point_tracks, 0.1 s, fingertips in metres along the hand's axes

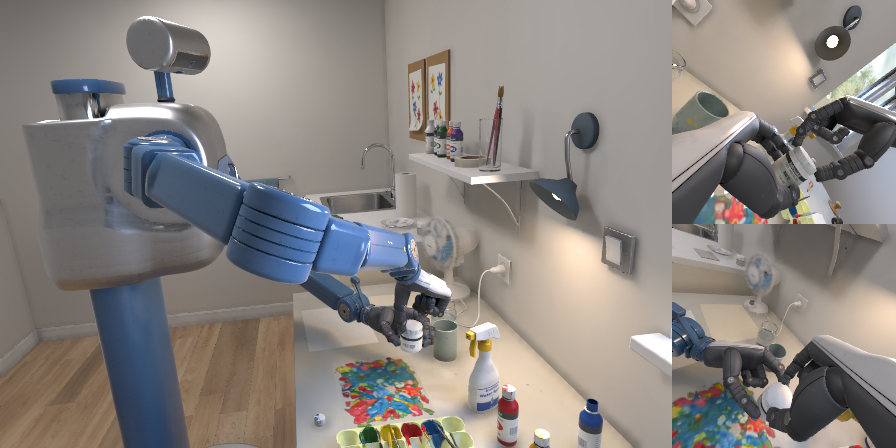R 198 253 1144, -6 91 40, 77 -21 60, 28, tips 23 32 177, 23 99 178, 9 64 89, -15 61 79, -31 59 72. L 196 304 1171, 7 29 -96, -100 8 -5, 49, tips 20 -31 176, 33 -103 178, 9 -101 178, -15 -61 80, -31 -60 72. Camera 754, -7 -96 -26
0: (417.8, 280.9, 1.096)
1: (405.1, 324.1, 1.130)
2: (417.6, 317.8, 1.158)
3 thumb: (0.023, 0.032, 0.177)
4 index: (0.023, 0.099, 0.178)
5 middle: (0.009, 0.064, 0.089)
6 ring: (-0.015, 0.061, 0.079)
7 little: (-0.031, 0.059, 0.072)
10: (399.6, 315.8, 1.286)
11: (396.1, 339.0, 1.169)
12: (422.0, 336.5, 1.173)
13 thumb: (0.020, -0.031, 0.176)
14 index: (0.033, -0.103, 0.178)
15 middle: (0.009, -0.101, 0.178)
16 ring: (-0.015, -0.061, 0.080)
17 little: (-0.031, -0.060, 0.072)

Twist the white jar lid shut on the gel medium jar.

0: (416.3, 281.4, 1.095)
1: (406.4, 322.6, 1.138)
2: (416.8, 319.0, 1.152)
3 thumb: (0.027, 0.074, 0.163)
4 index: (0.027, 0.060, 0.164)
5 middle: (0.009, 0.064, 0.088)
6 ring: (-0.014, 0.061, 0.080)
7 little: (-0.030, 0.059, 0.073)
10: (399.5, 316.1, 1.285)
11: (398.9, 339.0, 1.169)
12: (419.3, 337.1, 1.172)
13 thumb: (0.025, -0.070, 0.165)
14 index: (0.031, -0.083, 0.174)
15 middle: (0.008, -0.079, 0.171)
16 ring: (-0.015, -0.062, 0.079)
17 little: (-0.031, -0.059, 0.072)
